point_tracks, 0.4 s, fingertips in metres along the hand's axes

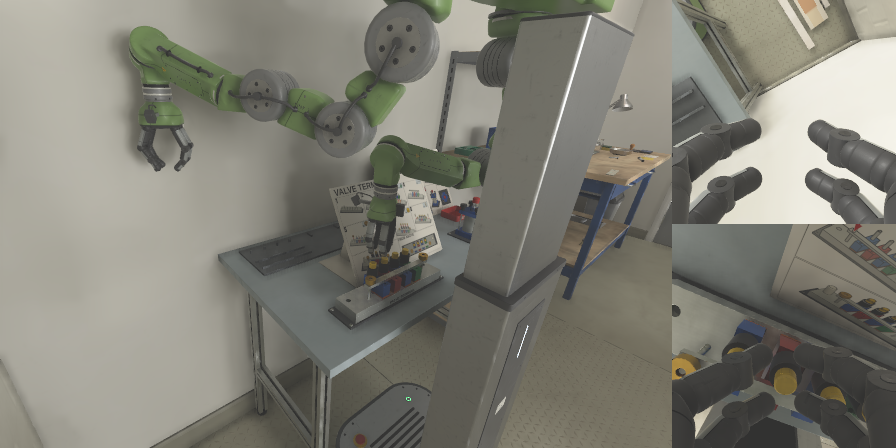R 118 65 894, -4 92 40, 43 -34 84, 13, tips 19 -14 147, 18 14 147, -18 14 147, -18 -14 146. L -418 -151 826, -4 91 40, -99 3 -16, 30, tips 19 23 147, 18 -23 147, -18 -23 146, -18 23 147. Base. Camera 551, 4 -92 -40
0: (382.9, 205.5, 0.846)
1: (376.5, 249.5, 0.880)
2: (380.4, 244.6, 0.908)
3 thumb: (0.019, -0.014, 0.147)
4 index: (0.018, 0.014, 0.147)
5 middle: (-0.018, 0.014, 0.147)
6 ring: (-0.018, -0.014, 0.146)
10: (160.0, 112.7, 0.777)
11: (157.8, 163.0, 0.822)
12: (178.9, 162.9, 0.830)
13 thumb: (0.019, 0.023, 0.147)
14 index: (0.018, -0.023, 0.147)
15 middle: (-0.018, -0.023, 0.146)
16 ring: (-0.018, 0.023, 0.147)
base: (0.000, 0.000, 0.000)

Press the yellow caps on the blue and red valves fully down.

0: (371.7, 210.1, 0.824)
1: (364.6, 256.3, 0.851)
2: (370.8, 248.8, 0.891)
3 thumb: (0.019, -0.022, 0.147)
4 index: (0.018, 0.022, 0.147)
5 middle: (-0.018, 0.022, 0.147)
6 ring: (-0.018, -0.022, 0.146)
10: (159.8, 112.8, 0.777)
11: (157.7, 163.0, 0.822)
12: (178.7, 163.0, 0.830)
13 thumb: (0.019, 0.022, 0.147)
15 middle: (-0.018, -0.022, 0.145)
